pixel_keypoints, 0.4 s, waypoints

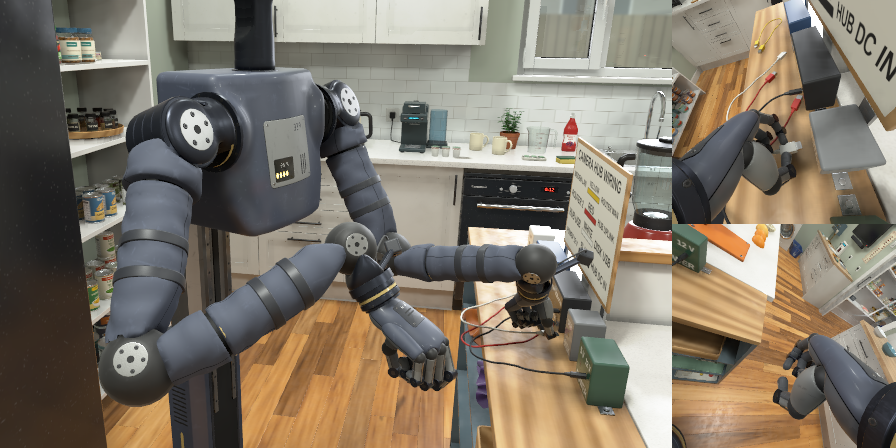R 115 233 824, -1 95 30, 86 16 -48, 4, tips 18 33 106, 18 61 108, 6 43 74, -10 40 66, -22 39 59. L 427 233 1194, 31 93 18, 10 16 -98, 4, tips 19 -33 106, 23 -59 108, 7 -45 63, -10 -44 56, -22 -42 51. Base. Camera 607, 1 -95 -30

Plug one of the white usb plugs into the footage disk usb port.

R586628499574739498586746501t501500500i499500501m500500500r500500500l500500499 L697588499713670501709666496t503487494i498513491m500500500r500500499l500500500 B500500501
